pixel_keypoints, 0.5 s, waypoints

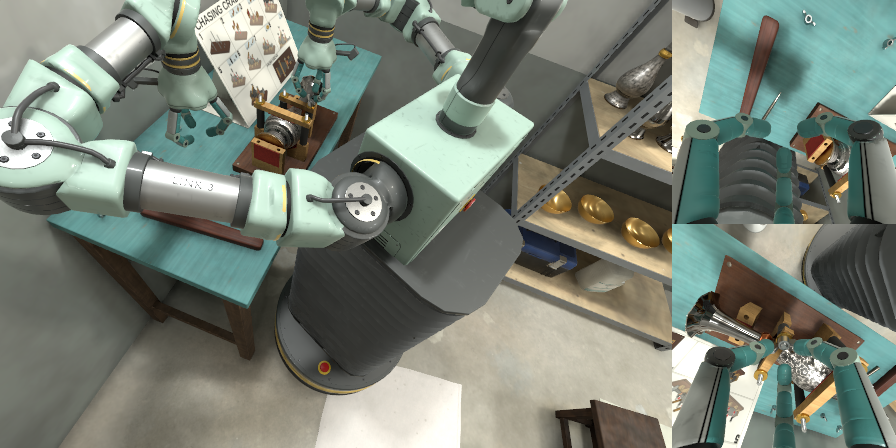R -64 -355 874, -18 53 83, -33 76 -56, 27, tips 0 -22 146, 18 11 146, -19 12 147. L -278 -180 652, -18 53 83, -61 -72 33, 32, tips 0 25 132, 21 -12 133, -21 -12 133. Base. Camera 1522, 18 -53 -83

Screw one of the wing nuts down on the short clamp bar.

R482238501468295491484310510t500501500i501500500m500500500 L350286500355352502369379499t500500500i500500500m500500500 B500500500
